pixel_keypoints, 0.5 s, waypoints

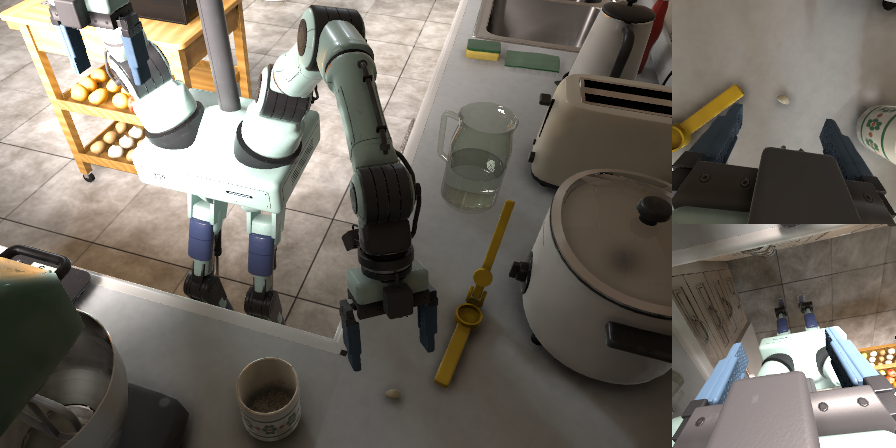R -333 -230 751, -2 72 70, -95 -22 21, 94. L 75 169 688, 9 91 40, -96 19 -21, 94. Camera 1610, 2 -72 -70

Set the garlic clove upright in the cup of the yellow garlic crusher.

R249144500 L551635510541754517576734504
